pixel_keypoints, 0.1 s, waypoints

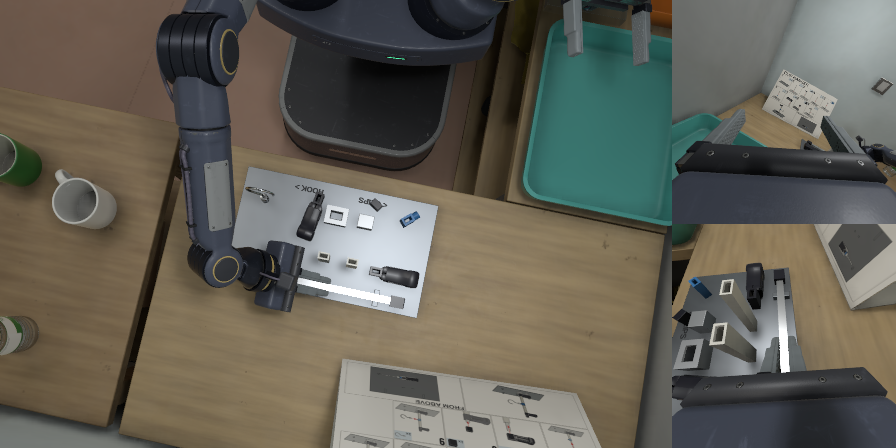R -26 110 1072, 72 24 65, -21 97 -12, 11. L 385 -243 847, 1 100 -5, -93 -1 -36, 110. Base. Camera 1104, 0 -12 -99

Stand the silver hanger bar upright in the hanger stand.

R434547394485567414483585412 L767129500 B500500500
